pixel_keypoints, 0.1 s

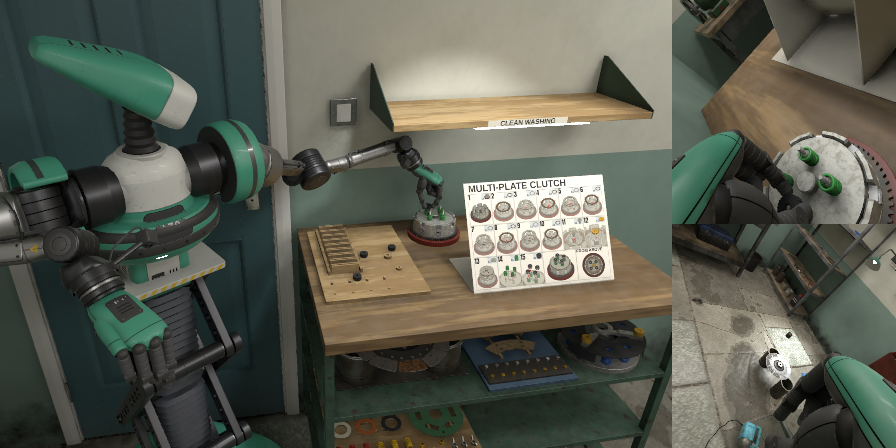R -251 219 739, 11 93 36, 80 14 -59, 5, tips 15 32 125, 16 61 126, 7 43 74, -10 40 66, -21 39 59. L 306 -64 1704, 0 89 45, -99 -6 12, 4, tips 25 -33 124, 16 -60 124, 6 -45 63, -10 -42 56, -22 -42 51. Base. Camera 801, 0 -90 -44

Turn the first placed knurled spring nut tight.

R303618501317722503330731499t500500500i501500500m500500500r500500500l500500500 L594417501589468501593469502t485478491i504522491m500500500r500499499l500500500 B500500500
